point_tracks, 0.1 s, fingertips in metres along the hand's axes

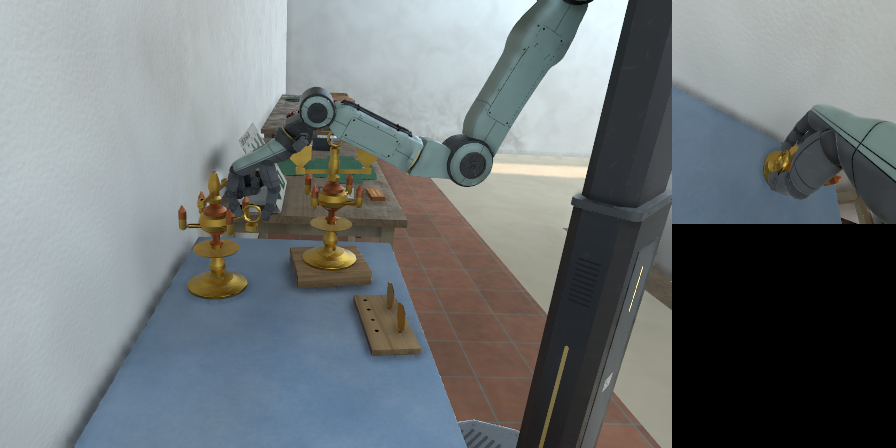R -182 -28 1043, -9 93 35, -99 -12 8, 24, tips 20 26 148, 20 84 149, 8 54 76, -14 51 67. Base. Camera 602, 5 -94 -35
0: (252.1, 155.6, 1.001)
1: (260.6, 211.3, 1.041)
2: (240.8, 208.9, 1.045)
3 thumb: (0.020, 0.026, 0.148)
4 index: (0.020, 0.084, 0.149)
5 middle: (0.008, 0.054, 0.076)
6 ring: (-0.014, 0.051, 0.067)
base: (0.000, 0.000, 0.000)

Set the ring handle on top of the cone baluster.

0: (241.2, 135.9, 1.022)
1: (246.8, 190.8, 1.063)
2: (233.7, 189.7, 1.063)
3 thumb: (0.021, 0.043, 0.144)
4 index: (0.023, 0.068, 0.146)
